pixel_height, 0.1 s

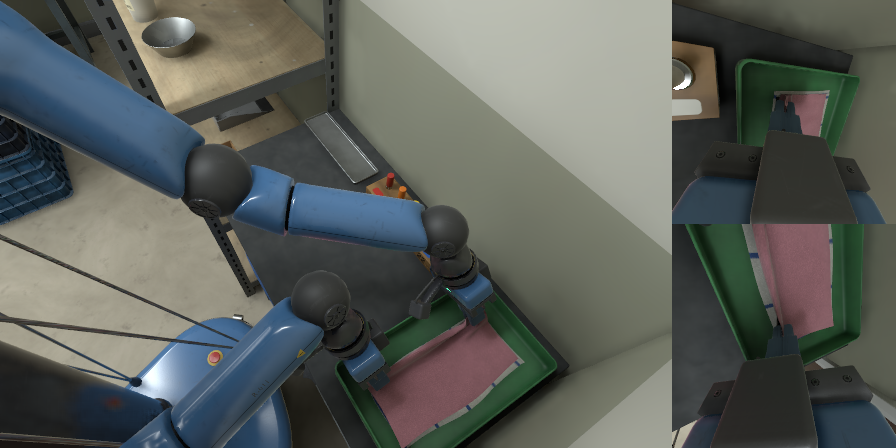R 59 663 127, 38 89 -25, 43 -41 -81, 3. L 235 663 232, 41 88 -24, 42 -42 -81, 3. Base. Camera 695, -1 84 54, 100 1 0

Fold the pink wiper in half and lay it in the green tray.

R377377032500500500512 L473313032500500500512 B500500500
